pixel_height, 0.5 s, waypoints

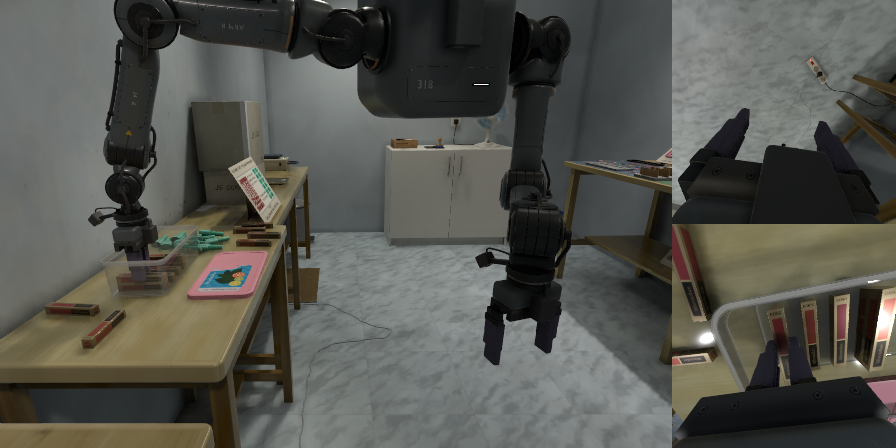R -462 364 818, 0 100 0, -5 0 100, 18. L 303 394 554, 0 100 0, -96 0 -28, 94. Base. Camera 408, 0 29 96, 100 1 0

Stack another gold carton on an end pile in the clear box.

R140270050500499500515 B500500500
